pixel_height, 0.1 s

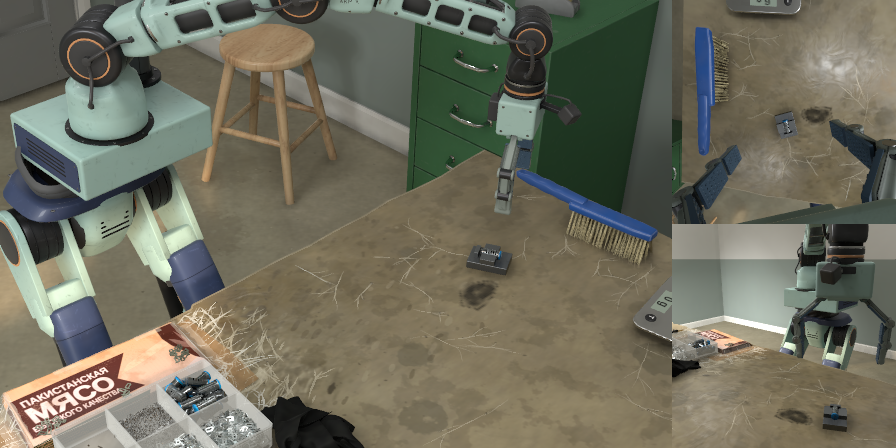R 301 985 1565, 0 100 0, -34 0 -94, 138. Camera 1144, 1 56 83, 100 -1 0

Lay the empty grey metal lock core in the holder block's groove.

done
